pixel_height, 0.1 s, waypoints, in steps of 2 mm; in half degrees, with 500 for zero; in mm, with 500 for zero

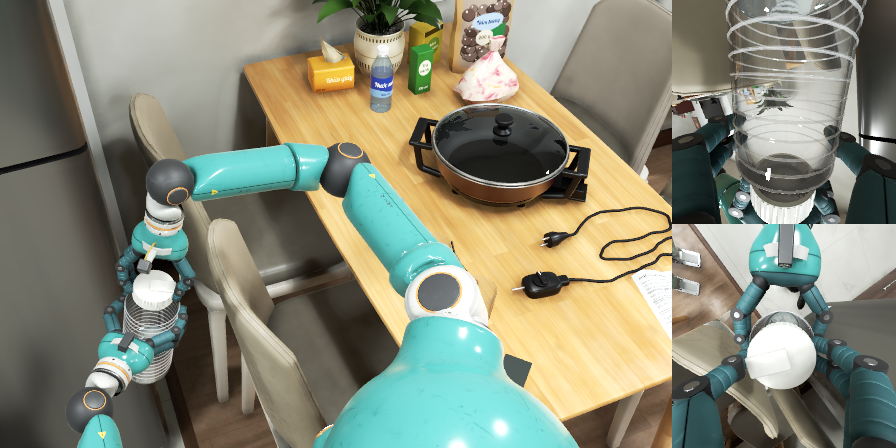R -315 959 866, -27 96 -4, -96 -26 14, 61, tips 0 -42 145, 12 35 147, -12 36 147. L -325 1020 874, 24 9 97, -94 -25 25, 84, tips 0 53 145, 12 -49 147, -12 -48 147. Camera 1955, 0 68 73, 100 0 0

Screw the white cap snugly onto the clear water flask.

R151289495501500500485t500527494i500478496m500478496 L153306468499501500486t500471497i500525497m500524497
